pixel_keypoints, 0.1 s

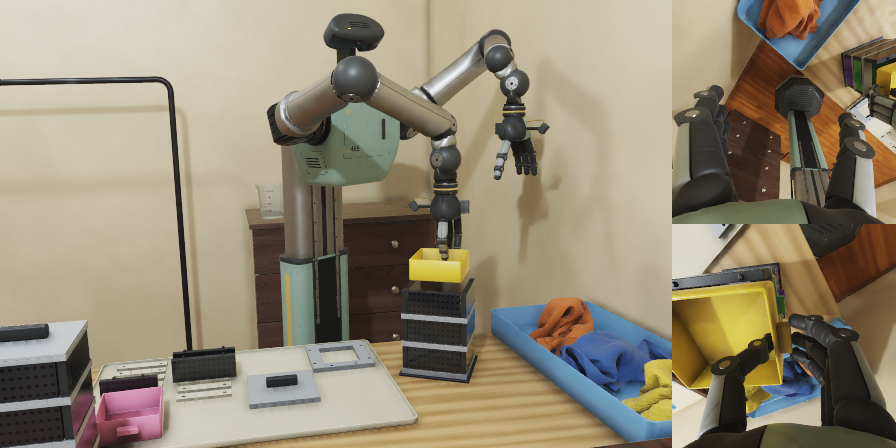R 275 72 1559, 3 99 15, 36 -15 92, 14, tips 0 -16 145, 23 14 146, 0 15 146, -23 13 146. L 481 -142 1695, 3 98 17, -72 14 -68, 126, tips 0 76 145, 23 -74 147, 0 -74 147, -23 -74 147. Base. Camera 607, -3 -99 -17

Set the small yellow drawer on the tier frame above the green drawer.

R608473500608546504610543496t500519491i500491496m500488496r500491496 L675354500 B500500500
